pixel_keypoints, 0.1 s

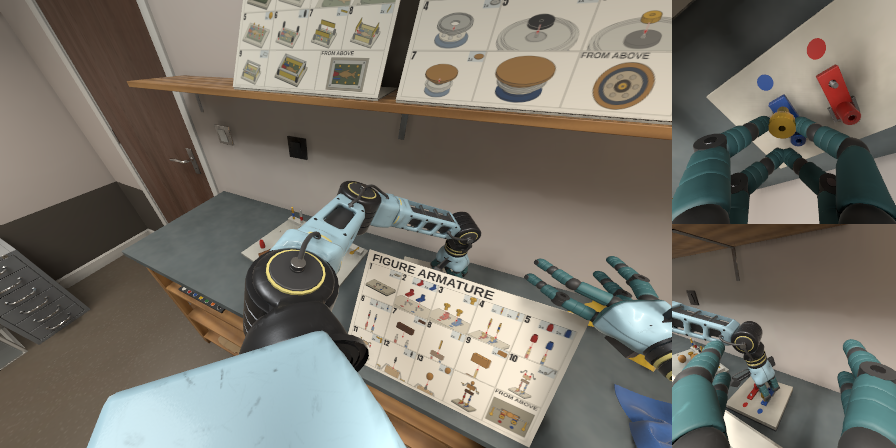R 427 85 402, -4 -56 83, 100 -3 3, 112, tips 19 -66 131, 19 66 131, -19 66 131, -19 -66 131. L 363 168 730, 17 71 69, -60 -48 64, 19, tips 18 16 130, 19 -20 131, -19 -5 130, -19 5 130. Base. Head 72 38. Camera 655, 0 -78 -62

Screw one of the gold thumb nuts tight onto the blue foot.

R817667498t500500500i500500500m500500500r500500500 L616539505610574485614583493t500477489i500535481m500531478r500469478 B500500500
